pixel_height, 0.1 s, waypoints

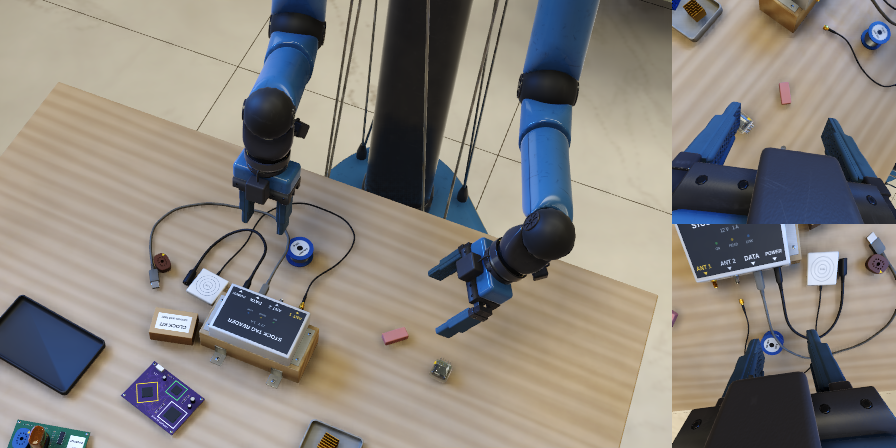R -42 1338 935, -2 99 -14, -93 3 37, 50. L 243 1370 808, -57 82 -4, -6 0 100, 94. Base. Camera 1495, 4 82 57, 100 -5 0

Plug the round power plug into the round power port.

R264217157500500500500 L442299126500500500500 B500500500
